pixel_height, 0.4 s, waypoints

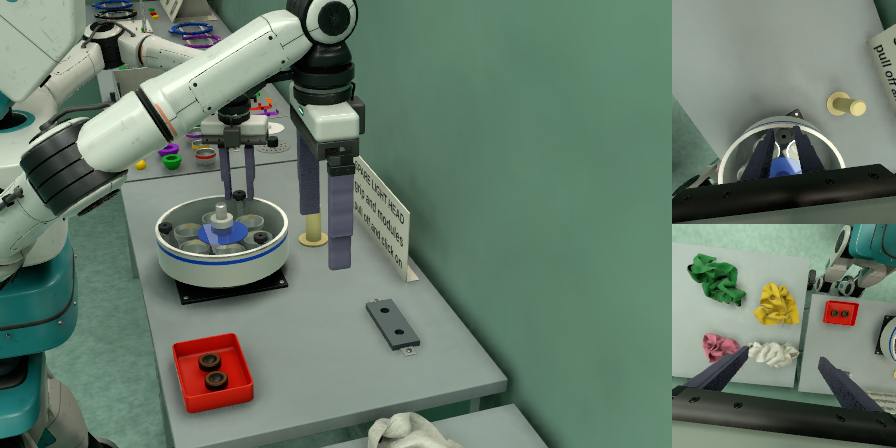R -14 462 855, 0 100 0, -27 0 96, 128. L -201 745 1539, 1 100 1, 100 -1 -5, 35. Camera 866, 0 47 88, 100 0 0

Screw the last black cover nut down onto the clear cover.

L239192121500430500485
